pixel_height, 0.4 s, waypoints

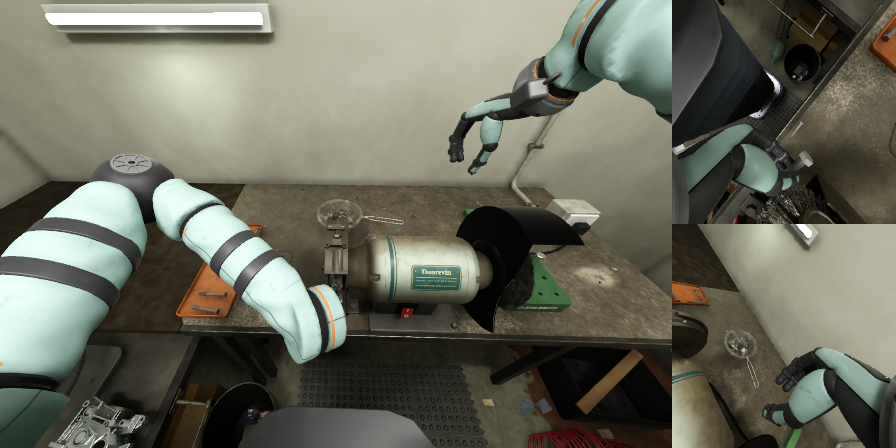R 216 179 347, 0 100 0, -26 0 96, 28, tips 13 19 105, 18 59 105, 3 60 106. L -29 443 229, 10 48 87, 3 -88 48, 5, tips 13 -31 104, 17 -48 105, 3 -50 104. Base. Head 2 40. Camera 552, 0 68 73, 100 0 0

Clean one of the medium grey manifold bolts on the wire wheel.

R464160372500500500501t500500500i500500500m500501500 L322303110500500500495t505486495i500509497m501506498 B500500500
